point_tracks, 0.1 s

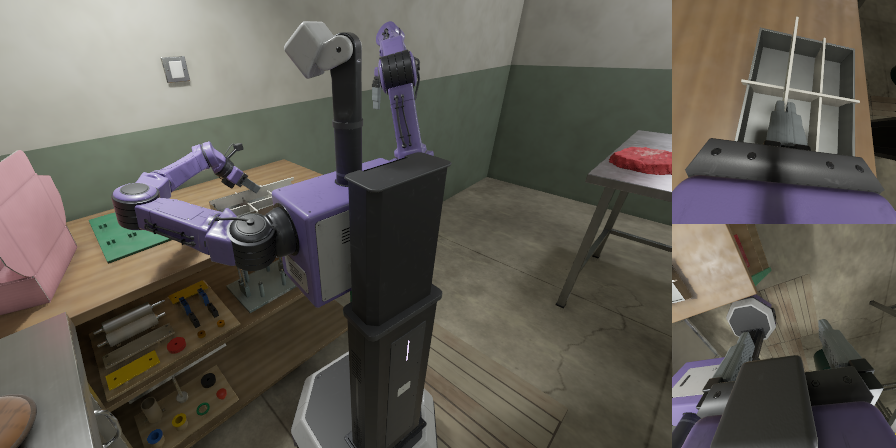R 188 -440 1175, 4 86 50, 82 -31 48, 94. L -295 -131 1171, 57 41 71, 60 39 -70, 3. Base. Camera 537, -4 -86 -50
0: (387.9, 66.3, 1.115)
1: (374.5, 104.8, 1.148)
2: (397.8, 100.7, 1.202)
10: (227.4, 169.8, 1.086)
11: (255.4, 188.1, 1.163)
12: (252.8, 186.2, 1.179)
base: (0.000, 0.000, 0.000)

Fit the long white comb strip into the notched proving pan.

0: (387.9, 66.3, 1.114)
1: (374.5, 104.8, 1.148)
2: (397.8, 100.6, 1.202)
10: (228.2, 172.9, 1.091)
11: (255.9, 190.8, 1.170)
12: (253.6, 189.0, 1.184)
